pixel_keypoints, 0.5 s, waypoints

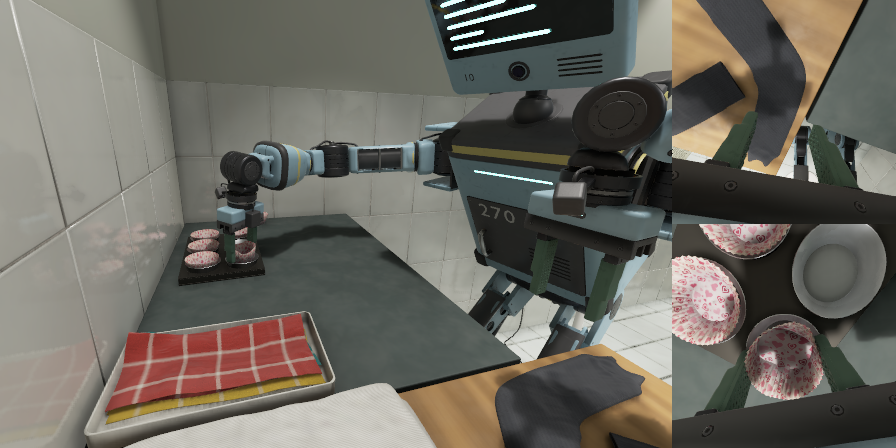R -234 69 786, -10 94 34, 43 -26 86, 63. L 281 88 389, -3 95 30, -43 -28 86, 55. Base. Camera 357, 3 -95 -30

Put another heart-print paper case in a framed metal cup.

R405471500389552486419530513 B500500500
